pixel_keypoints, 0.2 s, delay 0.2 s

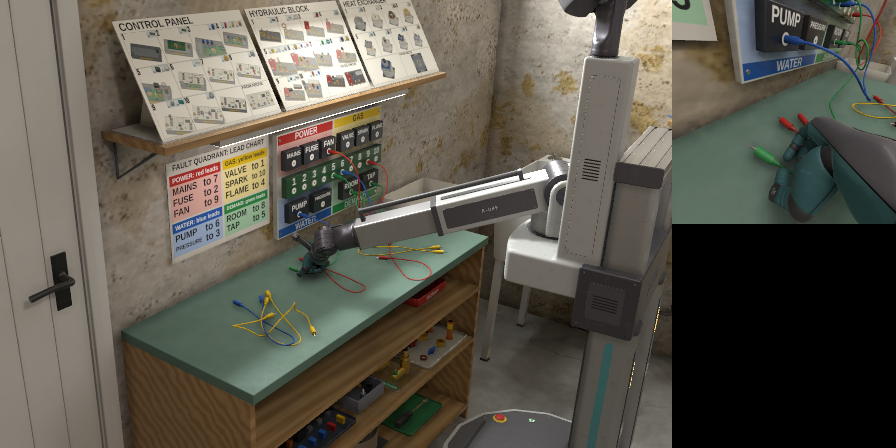R -112 160 2381, -51 75 42, 29 -32 90, 0, tips 17 34 104, 19 60 104, 6 36 87, -8 31 78, -18 32 70. Base. Camera 1027, 2 -93 -37

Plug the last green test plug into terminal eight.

R483531500463574498466569501t501496501i499506502m500500500r500500499l500500500 B500500500
